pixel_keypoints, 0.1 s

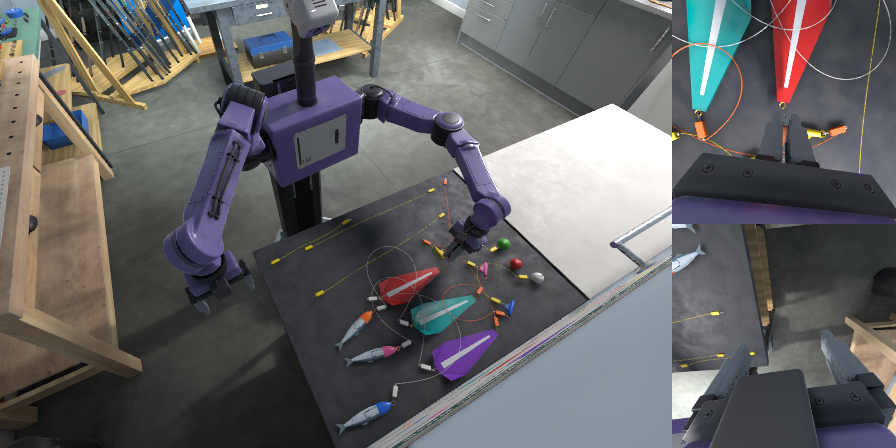R -242 159 700, -1 59 81, -83 44 -33, 94. L 365 103 1003, -32 68 66, -47 -71 52, 11. Base. Camera 934, 1 -59 -81

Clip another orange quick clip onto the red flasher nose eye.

R375567500 L631518525608551520612558526 B500500500
